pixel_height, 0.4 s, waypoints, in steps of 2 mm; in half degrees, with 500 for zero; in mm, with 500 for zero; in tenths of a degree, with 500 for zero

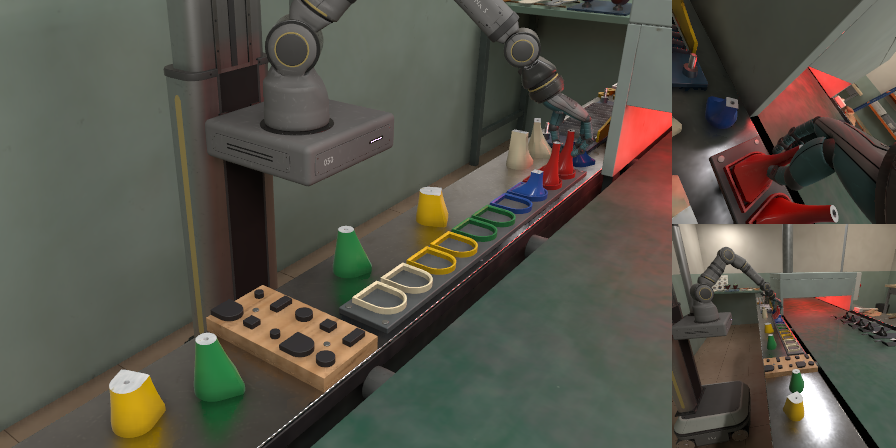R 441 454 1256, -1 100 2, 96 1 -29, 14, tips 13 26 104, 21 52 105, 5 54 105. Base. Camera 1277, 0 44 90, 100 0 0

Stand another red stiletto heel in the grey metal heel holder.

R565152408500500500503t500499500i500502500m500502500 B500500500
